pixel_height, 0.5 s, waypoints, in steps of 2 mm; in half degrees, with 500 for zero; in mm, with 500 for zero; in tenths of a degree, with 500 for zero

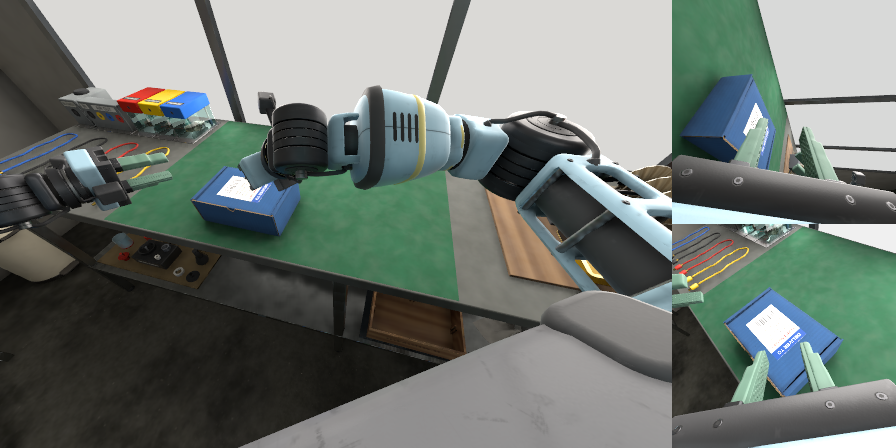R -150 281 385, -50 65 57, 75 -1 67, 40. L -367 277 401, 67 20 71, 36 -93 -9, 40. Base. Camera 1223, 0 75 66, 100 0 0

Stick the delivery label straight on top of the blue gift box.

R268169490500500500500 L126162490500500500499 B500500500
